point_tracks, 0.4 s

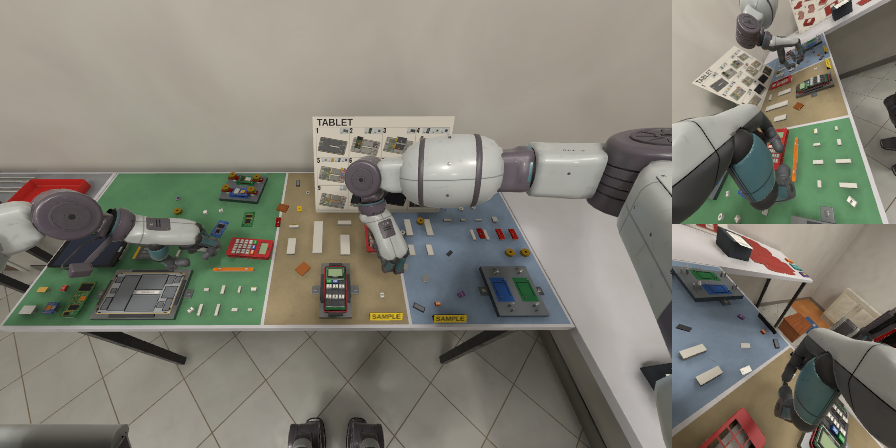R 131 103 685, -1 60 80, 39 74 -55, 1, tips 23 41 134, 27 69 137, 9 55 81. L -343 90 624, 0 60 80, -90 36 -27, 12, tips 24 -35 133, 26 -81 135, 9 -54 92. Base. Head 0 53. Camera 666, 0 -60 -80
0: (391.5, 236.4, 0.589)
1: (381.4, 257.9, 0.691)
2: (385.2, 264.2, 0.679)
3: (0.023, 0.041, 0.134)
4: (0.027, 0.069, 0.137)
5: (0.009, 0.055, 0.081)
10: (171.2, 231.4, 0.528)
11: (189.7, 261.9, 0.620)
12: (203.1, 256.8, 0.628)
13: (0.024, -0.035, 0.133)
14: (0.026, -0.081, 0.135)
15: (0.009, -0.054, 0.092)
base: (0.000, 0.000, 0.000)
head: (0.001, 0.921)

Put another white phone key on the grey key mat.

0: (358.9, 255.8, 0.558)
1: (351.9, 277.2, 0.657)
2: (359.1, 280.4, 0.651)
3: (0.024, 0.047, 0.132)
4: (0.028, 0.064, 0.134)
10: (171.1, 231.4, 0.528)
11: (189.6, 261.9, 0.620)
12: (203.1, 256.8, 0.628)
14: (0.025, -0.081, 0.135)
